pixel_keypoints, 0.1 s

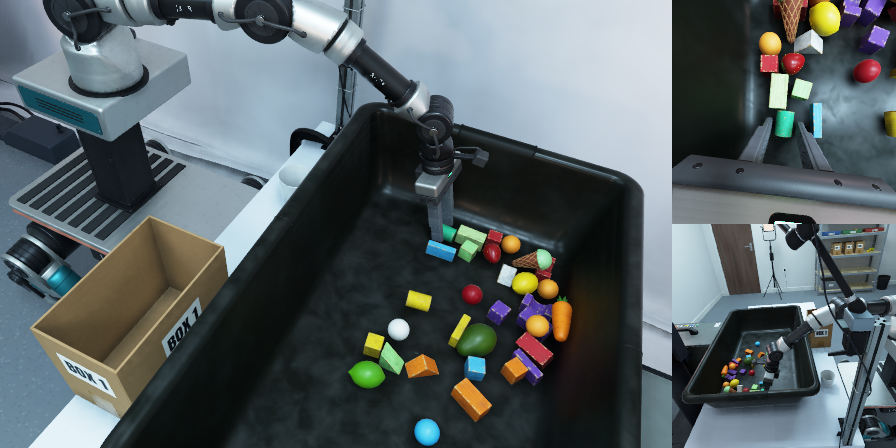R 235 9 1118, 19 74 64, -52 63 -58, 44. Camera 1376, 6 -69 -72

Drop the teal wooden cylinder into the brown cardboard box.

R601444505609494504598521504
